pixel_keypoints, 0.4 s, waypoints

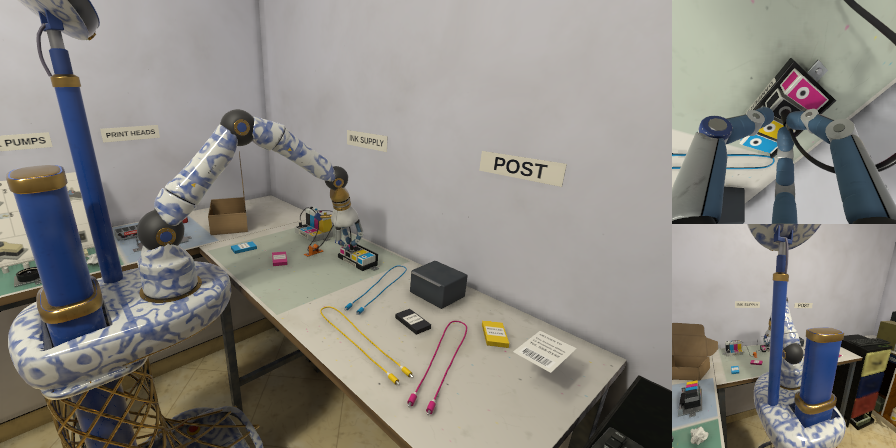R 49 65 1317, 19 82 54, 63 -52 57, 13, tips 0 -21 147, 10 6 145, -8 7 145. Base. Camera 602, 0 -93 -36

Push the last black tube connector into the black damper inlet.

R507490508511535510515531504i488498495m509497497 B500500500
